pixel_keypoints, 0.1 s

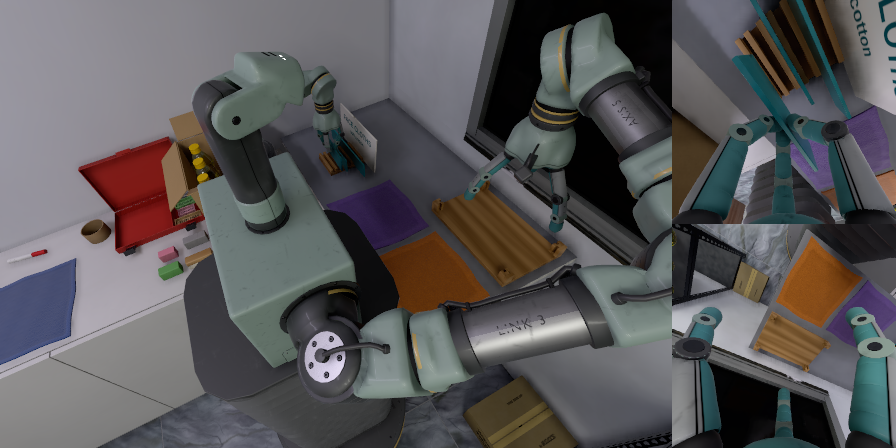R 324 -55 587, 11 63 77, -41 -67 62, 142, tips 0 -82 147, 71 41 147, -71 41 147. L -17 -270 1165, 12 63 77, 92 -36 15, 1, tips 0 12 146, 5 -5 146, -5 -4 146. Base. Camera 851, -12 -63 -77

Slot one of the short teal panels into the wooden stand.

R705369500717499501649414500 L502356455511398459500403458t500479487i477516481m522516482 B500500500
